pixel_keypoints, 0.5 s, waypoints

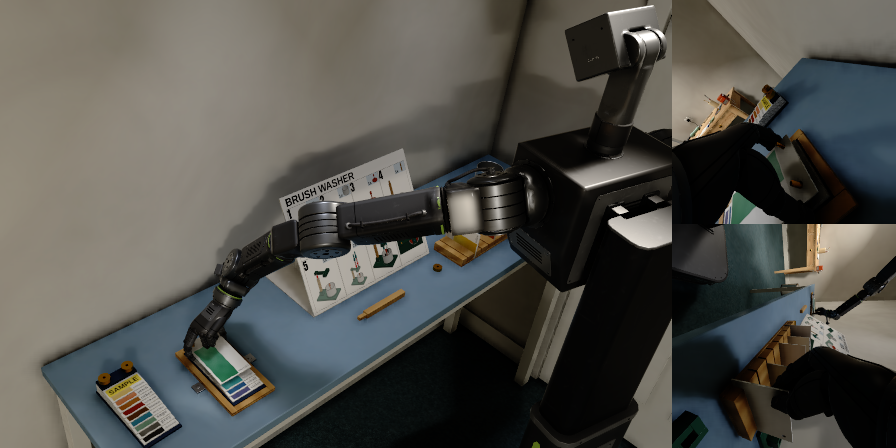R 545 -40 1994, -55 25 80, -72 36 -60, 0, tips 12 33 104, 20 44 105, 5 44 105, -8 35 48, -18 34 43. L -286 270 1528, -4 84 54, 73 -35 59, 73, tips 13 5 104, 19 -82 104, 5 -79 105, -9 -36 47, -19 -35 43. Base. Camera 1157, 8 -81 -58

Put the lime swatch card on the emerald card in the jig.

R726433481693450482690454482t501509497i499498499m500496498r500500500l500500500 L367618501389666502352696499t500504500i500496500m500496500r500500500l500500500 B500500500
